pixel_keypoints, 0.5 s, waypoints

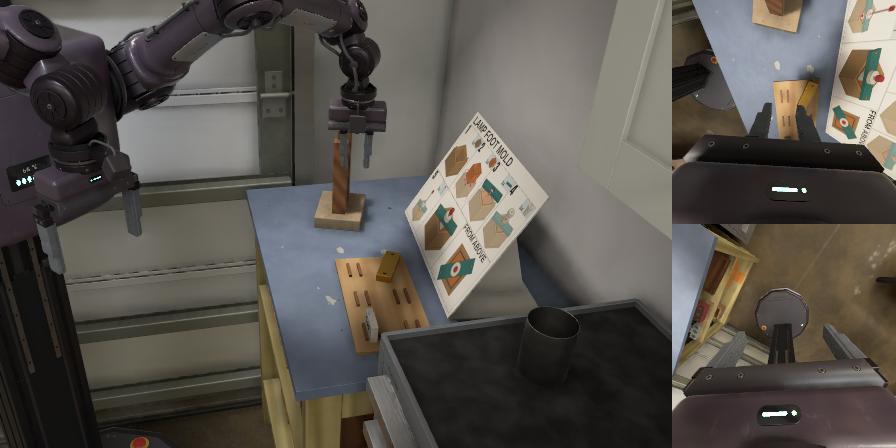R -323 27 862, -3 86 51, -60 39 -70, 110. L 39 -128 1283, -3 86 51, 100 4 -1, 34. Base. Camera 774, 3 -86 -51

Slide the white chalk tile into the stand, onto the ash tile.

R247409499301500499219560499 L534443407544529413516530410 B500500500
